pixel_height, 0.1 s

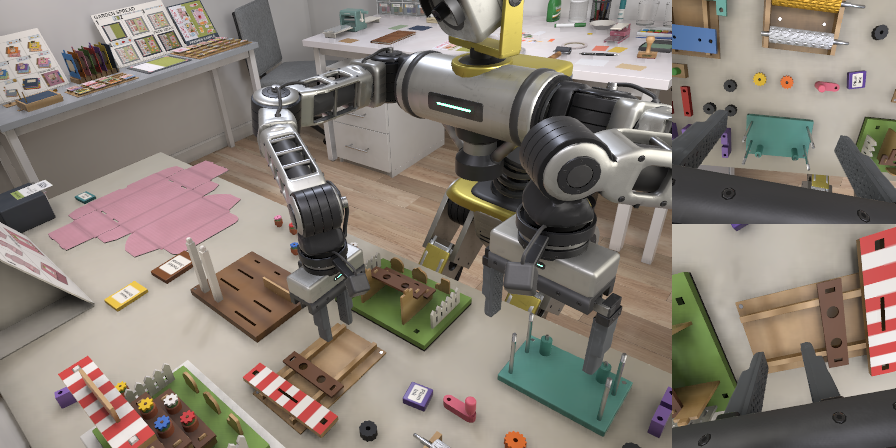R -64 546 569, 1 100 1, -70 1 -72, 35. L 177 420 401, 0 100 0, -63 0 78, 110. Base. Camera 617, -6 54 84, 99 12 0

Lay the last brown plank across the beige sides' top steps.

R315344062499500501500 L538329198500500500500 B500500500
